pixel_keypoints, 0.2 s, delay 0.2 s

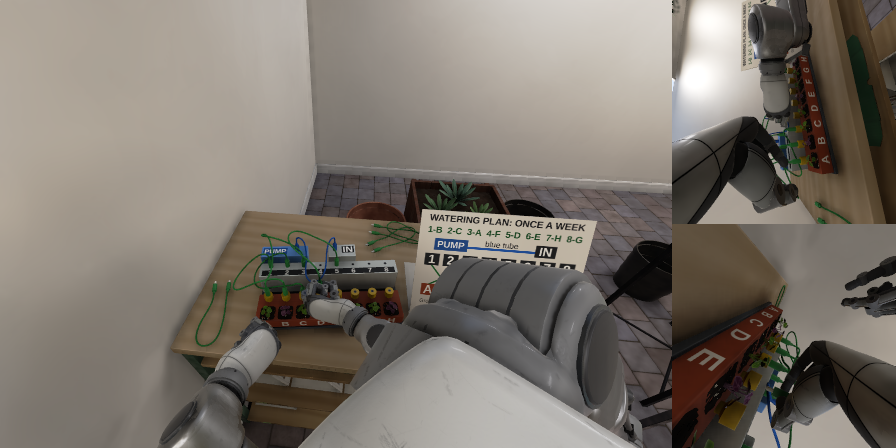R -42 154 722, -14 -51 85, -99 6 -13, 0, tips 18 40 122, 19 63 124, 7 49 67, -11 47 60. L -179 237 569, -48 6 87, -74 50 -44, 15, tips 15 -29 134, 16 -72 136, 7 -47 80, -11 -43 71. Base. Head -52 42. Camera 716, 0 -74 -68

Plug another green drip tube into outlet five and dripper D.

R488640501487585503479586503t502512496i502487494m500500499r500500500 L428701501407676503419662499t500500500i499500499m500500499r500500500 B500500500
